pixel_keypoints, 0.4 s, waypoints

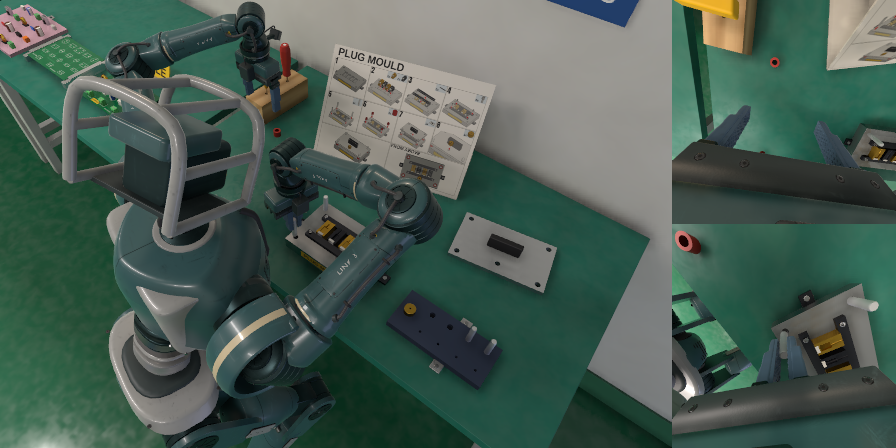R -97 -3 1085, -3 61 79, 80 -46 38, 11. L -187 -322 1203, 0 60 80, 74 54 -41, 90. Base. Camera 944, 2 -61 -79

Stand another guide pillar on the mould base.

R455445502454501504462495500 L420249500 B500500500
